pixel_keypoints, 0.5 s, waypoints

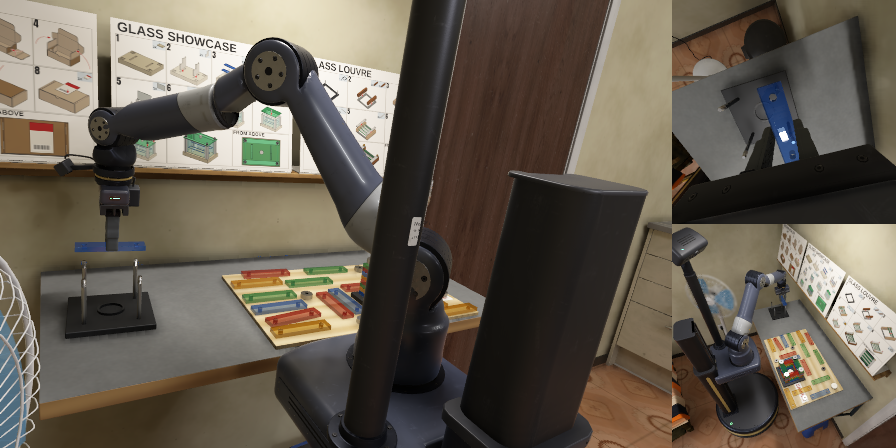R -439 33 891, -19 93 31, -45 -37 81, 29. Base. Camera 463, 14 -96 -26

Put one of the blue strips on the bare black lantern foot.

R279463418278564425277550418 B500500500
